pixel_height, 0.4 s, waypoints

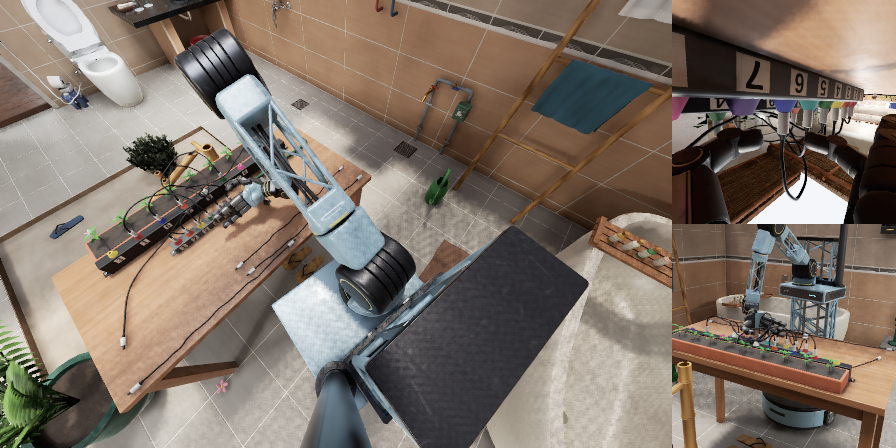R -455 747 553, -97 22 -2, 2 0 -100, 49, tips 0 -37 158, 30 123 159, 0 35 160, -30 125 157. Base. Camera 829, 0 87 49, 100 0 0

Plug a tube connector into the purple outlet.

R248180154508490481499t500500500i500502498m500500500r500500500
